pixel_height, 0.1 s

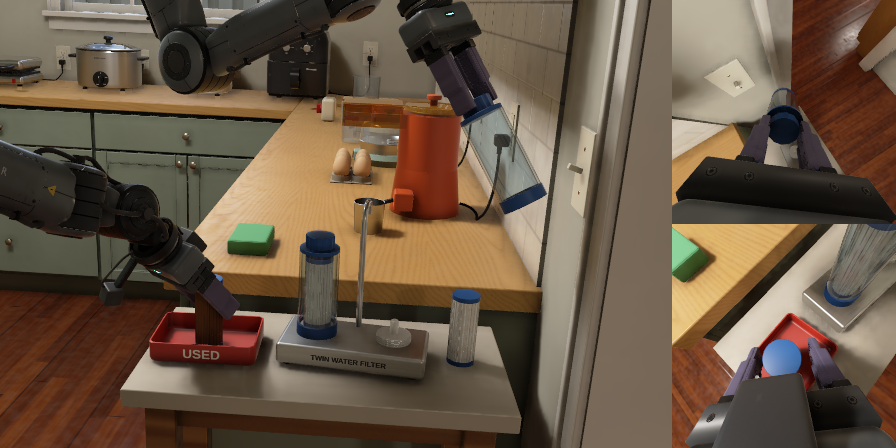R -161 422 1011, 45 75 48, 73 0 -69, 66. L 181 113 966, 48 83 -28, -68 15 -72, 39. Base. Camera 497, 1 28 96, 100 -4 0

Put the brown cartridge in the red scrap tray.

R202296084 L473098384500500500490 B500500500
